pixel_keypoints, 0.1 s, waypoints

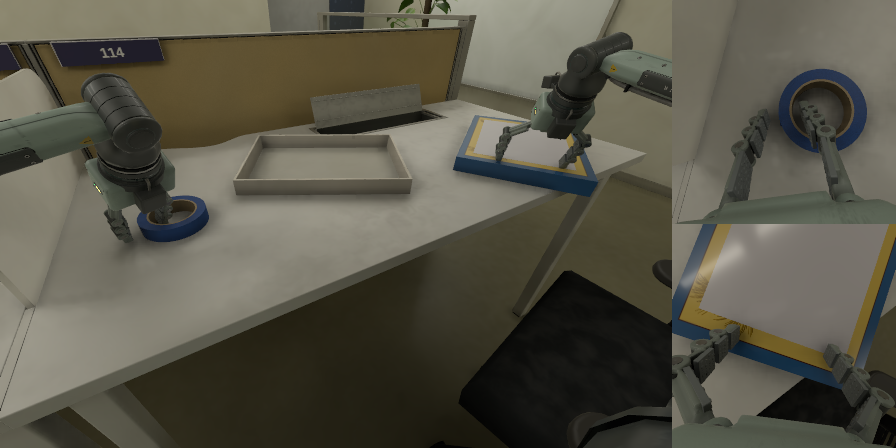R 437 -142 662, 14 47 87, 95 19 -26, 116. L -323 0 491, -43 46 78, 64 -45 62, 46. Camera 318, 0 -81 -59

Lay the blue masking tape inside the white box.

R717348508657403506724415506 L302438503329486502288512502
